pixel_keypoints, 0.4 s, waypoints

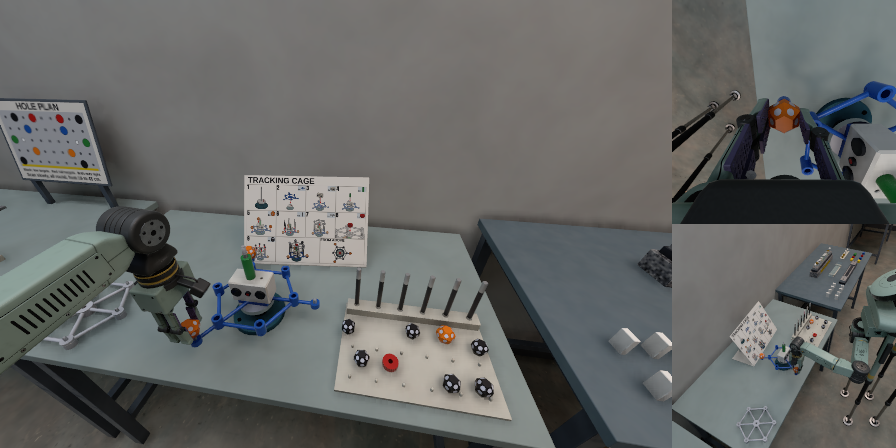R -314 214 524, 0 84 55, 15 -54 83, 37. Base. Camera 582, 0 -83 -55

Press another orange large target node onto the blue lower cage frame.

R332592503349657533356645474
